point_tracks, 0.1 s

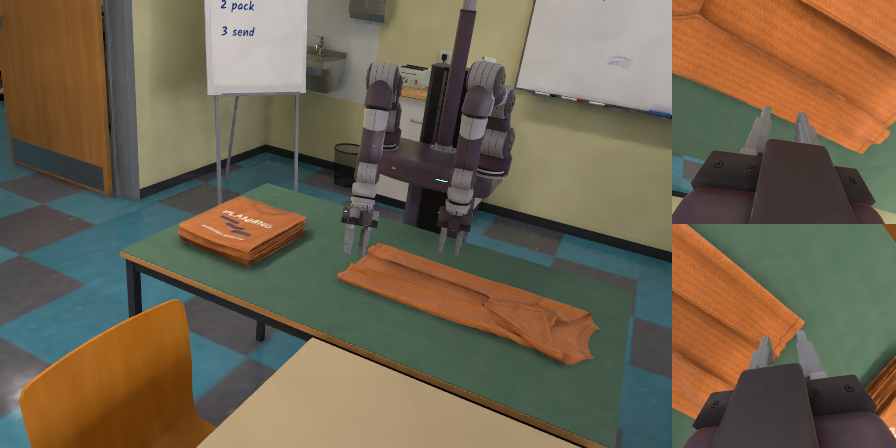R 54 76 1652, -16 99 4, -90 -13 -41, 36. L 336 74 1706, -10 91 40, -97 -18 17, 36. Base. Camera 820, 10 -91 -41
0: (360.5, 208.2, 1.647)
1: (362.4, 250.4, 1.664)
2: (345.2, 248.3, 1.641)
10: (455.4, 210.6, 1.659)
11: (438.7, 246.1, 1.711)
12: (457.4, 249.6, 1.702)
base: (0.000, 0.000, 0.000)

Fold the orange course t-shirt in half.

0: (359.3, 209.8, 1.635)
1: (361.9, 252.0, 1.656)
2: (343.6, 250.1, 1.639)
10: (440.7, 206.1, 1.678)
11: (424.3, 241.0, 1.732)
12: (442.6, 244.9, 1.721)
